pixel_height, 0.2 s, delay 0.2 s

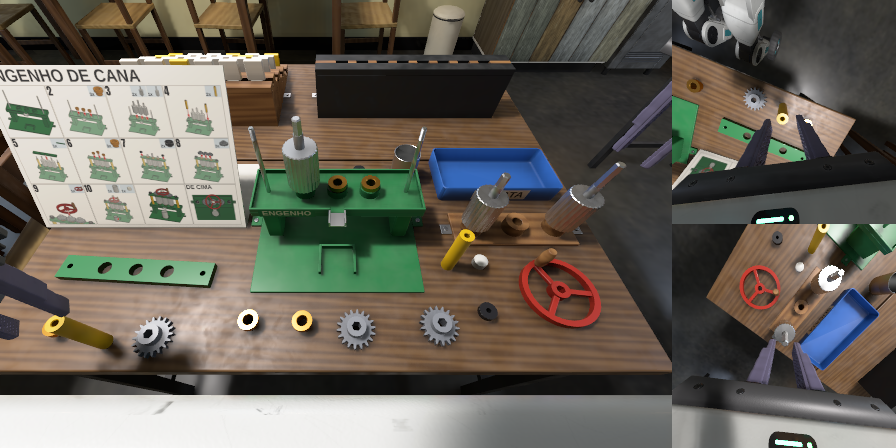R 454 291 338, 0 100 0, -50 0 87, 32. L -388 371 115, 0 100 0, -86 0 -50, 46. Base. Head 0 55. Camera 508, 0 82 57, 100 0 0

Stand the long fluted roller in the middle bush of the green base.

R620164186 L032315138 B500500500
